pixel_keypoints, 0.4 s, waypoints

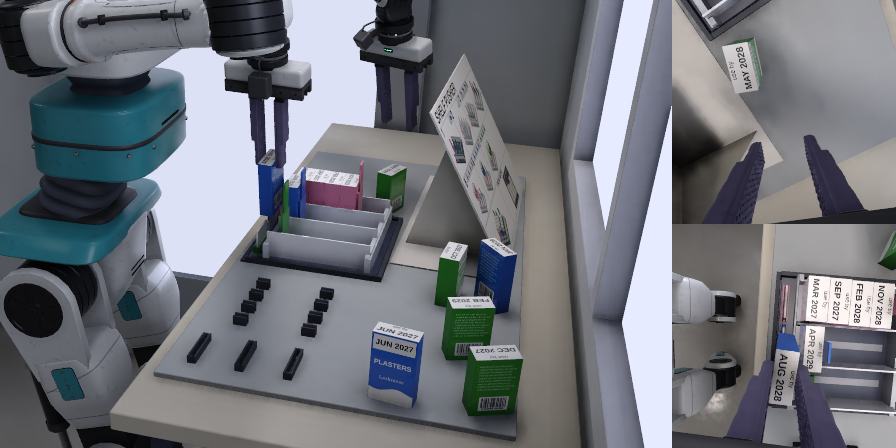R -108 -110 1348, -1 85 53, 96 16 -24, 23. L 121 -202 1563, 9 80 60, -82 -28 50, 44. Base. Camera 632, 5 -91 -42

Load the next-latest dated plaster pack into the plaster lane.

R436297509427394508449398510 L559256500 B500500500
